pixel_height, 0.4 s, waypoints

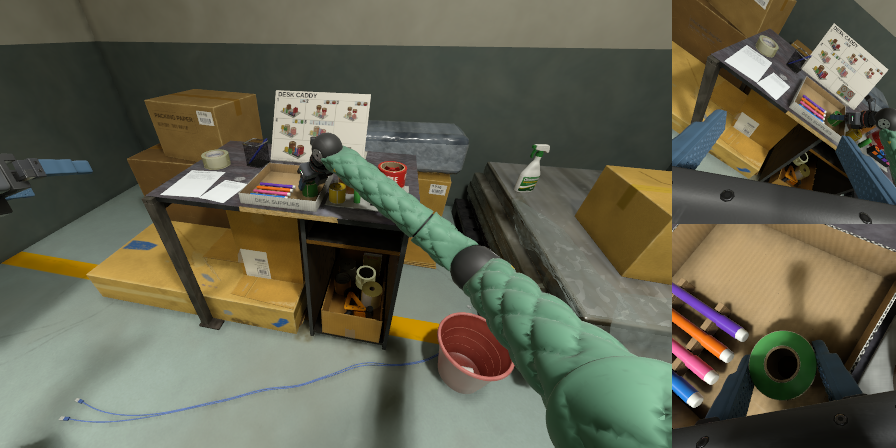R -92 444 853, -32 80 50, 84 0 55, 56. L -457 198 393, 8 38 92, 94 -33 5, 110. Base. Camera 486, 0 59 81, 100 0 0

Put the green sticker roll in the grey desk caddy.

R308179058500500500488 L050179288500500500500 B500500500
